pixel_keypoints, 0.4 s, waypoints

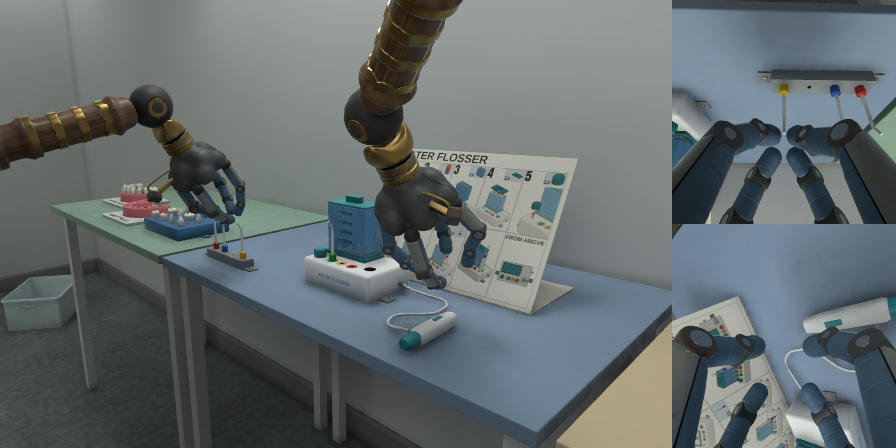R 175 62 830, 44 75 49, -85 18 49, 60, tips 0 -40 179, 40 0 179, 0 40 179, -40 0 178. L -240 -26 1129, 41 71 57, -91 38 18, 16, tips 0 18 179, 18 0 179, 0 -17 179, -17 0 179. Base. Camera 365, -1 -97 -23

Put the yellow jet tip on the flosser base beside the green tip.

R578472500627550502583560499t500500500i500500500m500499500r500500500 L373440521396502519407495520t500500500i500500500m500500500r500500500 B500500500
